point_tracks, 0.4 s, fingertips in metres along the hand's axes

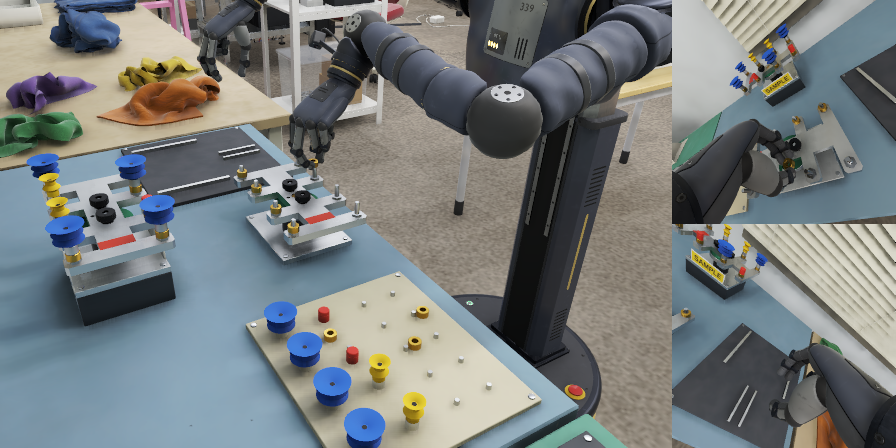R -217 -308 1203, 0 85 52, -87 25 -42, 37, tips 15 21 124, 24 72 125, 6 73 125, -10 40 66, -21 39 59. L -39 -112 1011, 0 85 53, 74 -35 57, 11, tips 15 -33 124, 24 -58 125, 7 -58 125, -10 -42 56, -22 -41 51. Base. Camera 547, 1 -85 -52
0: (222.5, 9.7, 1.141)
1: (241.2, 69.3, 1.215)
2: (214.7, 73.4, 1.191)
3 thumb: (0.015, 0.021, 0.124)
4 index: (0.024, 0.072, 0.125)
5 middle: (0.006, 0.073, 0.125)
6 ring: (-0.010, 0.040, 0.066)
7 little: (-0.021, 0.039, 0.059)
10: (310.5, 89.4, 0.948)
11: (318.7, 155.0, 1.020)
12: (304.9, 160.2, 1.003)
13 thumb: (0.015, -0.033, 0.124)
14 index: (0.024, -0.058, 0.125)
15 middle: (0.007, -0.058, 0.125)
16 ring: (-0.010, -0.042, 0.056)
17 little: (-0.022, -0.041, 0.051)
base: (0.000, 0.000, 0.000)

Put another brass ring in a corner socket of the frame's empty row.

0: (222.6, 9.8, 1.141)
1: (241.3, 69.4, 1.215)
2: (214.8, 73.5, 1.191)
4 index: (0.024, 0.073, 0.125)
5 middle: (0.006, 0.073, 0.126)
7 little: (-0.021, 0.040, 0.059)
10: (297.0, 75.0, 1.006)
11: (303.7, 138.9, 1.075)
12: (294.2, 141.5, 1.065)
13 thumb: (0.016, -0.040, 0.122)
14 index: (0.023, -0.055, 0.124)
15 middle: (0.006, -0.055, 0.123)
16 ring: (-0.010, -0.042, 0.057)
17 little: (-0.021, -0.041, 0.051)
